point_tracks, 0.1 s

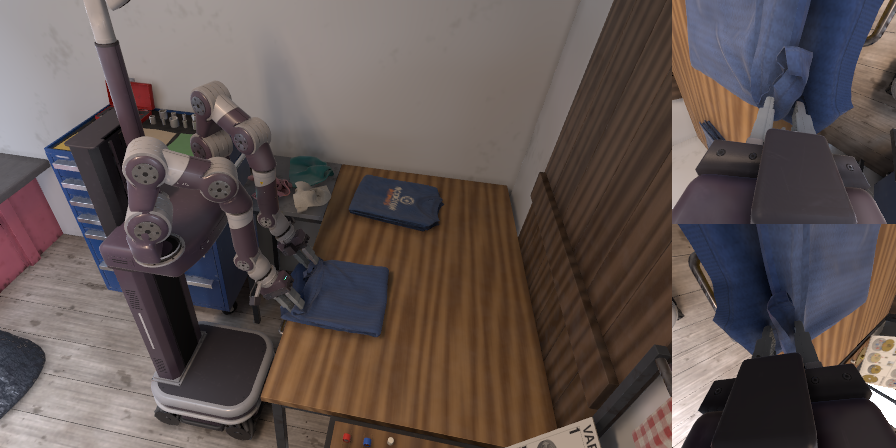R -124 250 1314, 58 70 43, 80 -36 -49, 30. L -87 129 1468, 58 70 42, -79 36 49, 29. Base. Camera 1865, 3 -77 -64
0: (269.8, 279.2, 1.263)
1: (288.7, 306.4, 1.326)
2: (300.9, 302.1, 1.302)
10: (288.1, 236.4, 1.417)
11: (304.5, 262.6, 1.480)
12: (315.3, 258.1, 1.455)
base: (0.000, 0.000, 0.000)

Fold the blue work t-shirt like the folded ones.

0: (270.6, 277.5, 1.257)
1: (289.2, 305.0, 1.321)
2: (302.1, 300.4, 1.295)
10: (288.8, 235.2, 1.412)
11: (304.5, 261.6, 1.476)
12: (316.3, 256.9, 1.451)
